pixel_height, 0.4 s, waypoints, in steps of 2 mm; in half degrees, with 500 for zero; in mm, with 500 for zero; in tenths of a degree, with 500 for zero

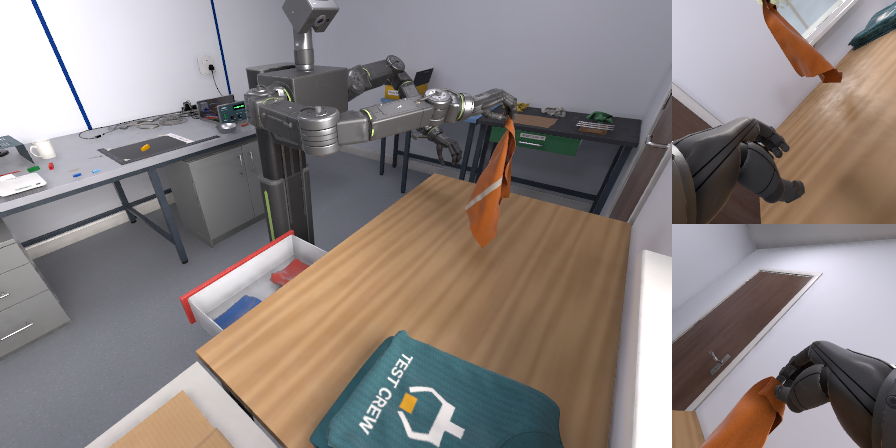R 433 222 843, 78 62 6, 62 -78 5, 0, tips 12 38 102, 17 49 105, 4 49 104, -11 45 102, -23 47 92. L 435 490 1198, 22 93 -31, -54 38 75, 40, tips 12 -13 105, 17 -66 106, 3 -66 105, -11 -67 102, -23 -68 92. Base. Camera 1412, -1 54 84, 100 3 0

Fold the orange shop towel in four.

R506114596500499499500t502508496i500492497m500499499r500500500l500501500 L447161461500500500500t500500500i500500500m500499500r500500500l500500500 B500500500
